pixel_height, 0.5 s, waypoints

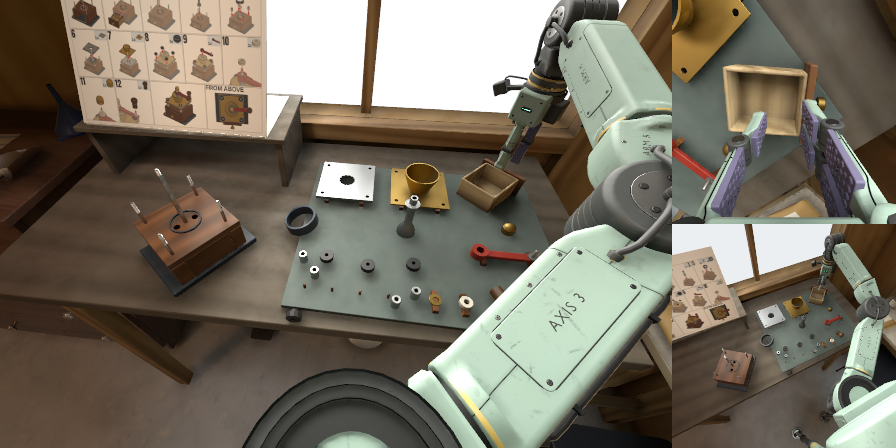R 371 380 532, -2 100 -1, 74 2 67, 35. Base. Camera 486, 0 75 66, 100 0 0

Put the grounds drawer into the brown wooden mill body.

R510157090501509498500 B500500500
